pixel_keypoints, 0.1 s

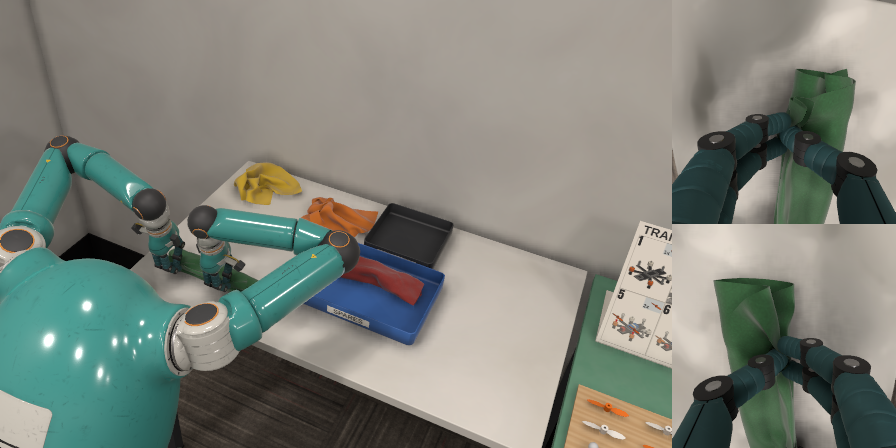R -274 141 1582, 5 62 78, -47 71 -53, 0, tips 0 -5 146, 12 3 146, -12 5 147. L -406 101 1627, 5 62 78, 41 -73 55, 0, tips 0 5 145, 12 -3 146, -12 -4 146. Base. Camera 1163, 5 -77 -64

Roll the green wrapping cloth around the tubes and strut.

R377547499389585499385594500t500528483i500480489m500479489 L326520498340557499336566499t500474484i500519489m500521489 B500500500
